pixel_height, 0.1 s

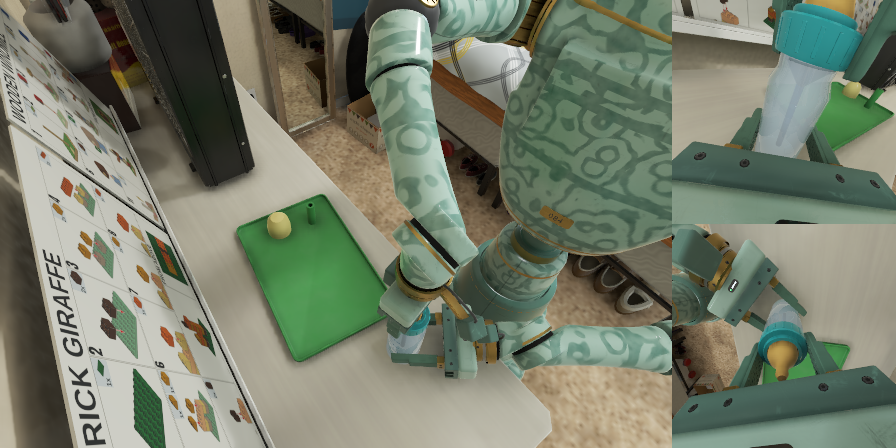R 104 557 229, 0 100 2, -66 2 -75, 56. L 102 645 222, -97 21 11, 11 1 99, 56. Base. Camera 692, -1 81 59, 100 1 0

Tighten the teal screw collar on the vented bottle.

R406314135500500500491 L398338047500500500490 B500500500
